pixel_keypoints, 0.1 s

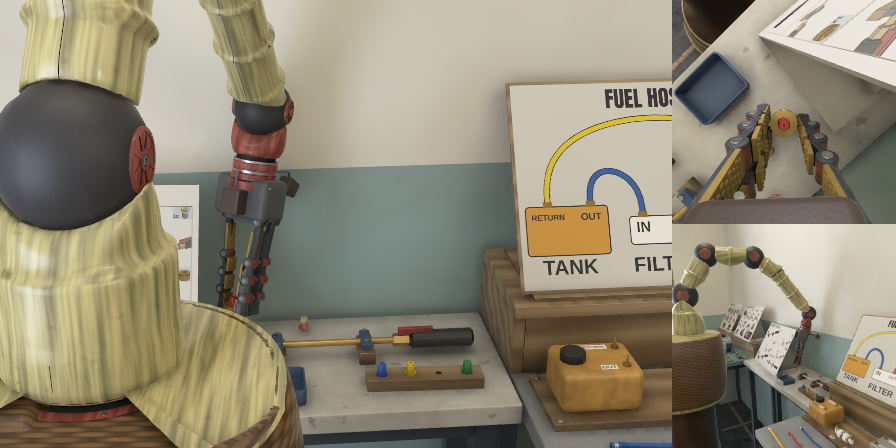R -143 108 1515, -15 98 15, -81 -21 55, 28. Camera 748, -1 -93 -36

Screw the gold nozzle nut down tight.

R414490498405613504396607495
